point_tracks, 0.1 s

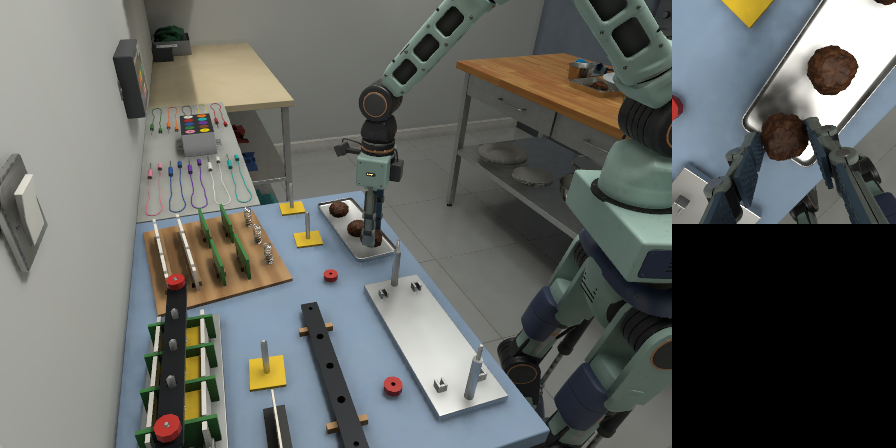R 77 12 971, -2 85 53, 31 -50 81, 45. Base. Camera 586, 1 -85 -53
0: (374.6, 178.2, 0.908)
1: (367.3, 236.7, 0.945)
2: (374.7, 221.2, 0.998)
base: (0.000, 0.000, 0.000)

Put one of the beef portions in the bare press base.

0: (378.0, 161.9, 0.875)
1: (371.0, 223.1, 0.912)
2: (377.2, 207.9, 0.965)
